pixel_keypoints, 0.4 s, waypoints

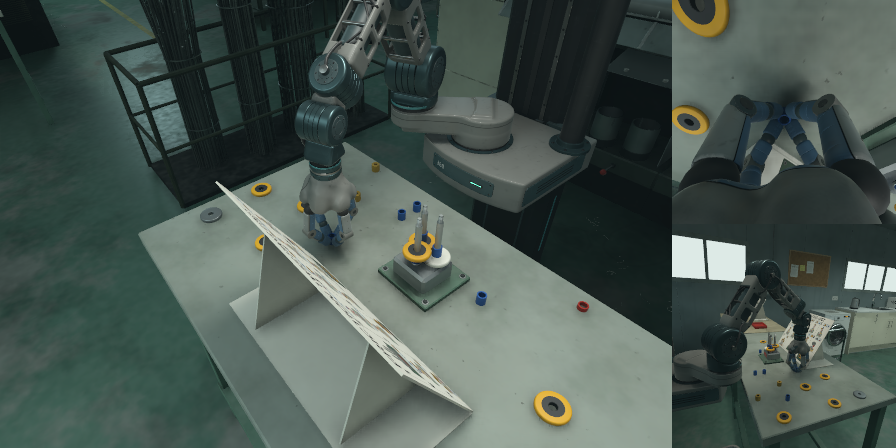R -9 24 940, 6 76 65, 59 49 -64, 12, tips 0 -15 156, 16 0 155, 0 15 156, -15 0 156. Base. Camera 1503, -6 -76 -65

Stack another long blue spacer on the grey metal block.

R491445498492511494497517502t500515491i476500485m500476484r524500484 B500500500
